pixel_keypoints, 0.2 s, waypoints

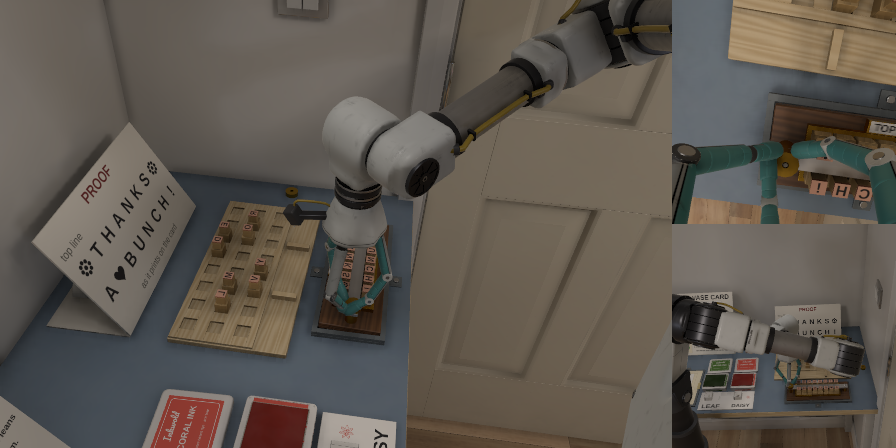R 16 120 849, -5 77 64, 48 -54 69, 10, tips 0 -8 196, 8 10 198, -6 -13 193. Base. Camera 691, 5 -77 -64

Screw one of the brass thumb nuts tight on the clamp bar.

R520530503511625506517613498t500503499i494498498m504502499 B500500500
